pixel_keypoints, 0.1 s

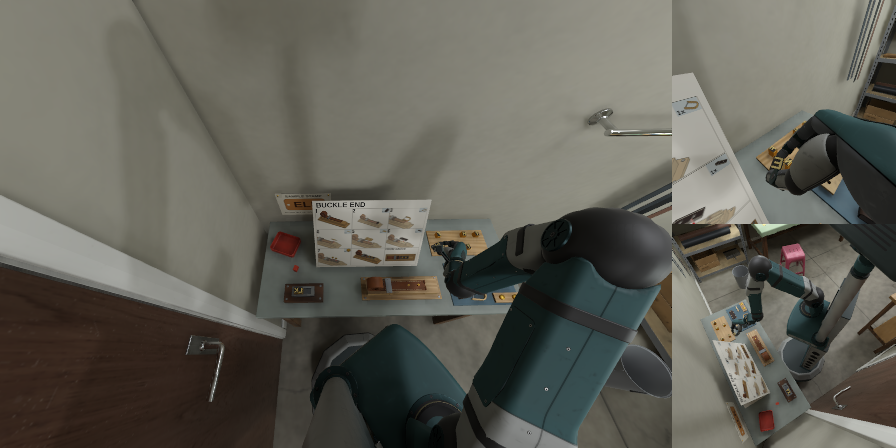R 372 78 812, -28 -12 95, 91 -36 22, 9, tips 15 30 125, 15 62 125, 7 44 65. Base. Head 55 60. Camera 904, 0 -50 -87

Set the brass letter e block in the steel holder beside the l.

R614539474585530475588526474t500507498i501494498m500500500 B500500500 E499500
